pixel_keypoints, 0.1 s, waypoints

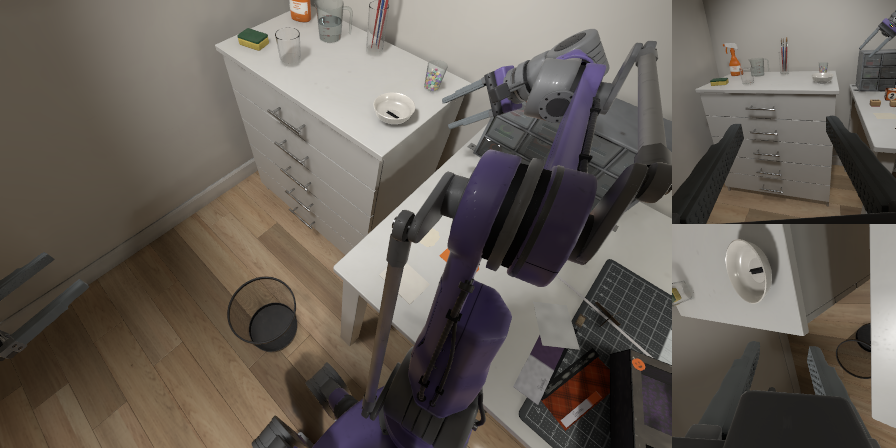R 259 -251 709, -53 4 84, 29 94 14, 46. L -425 78 486, 52 -68 52, 86 42 -30, 80. Camera 1477, 0 -54 -84

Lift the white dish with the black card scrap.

R651288532601309536610340532 L143675500244597500206552499
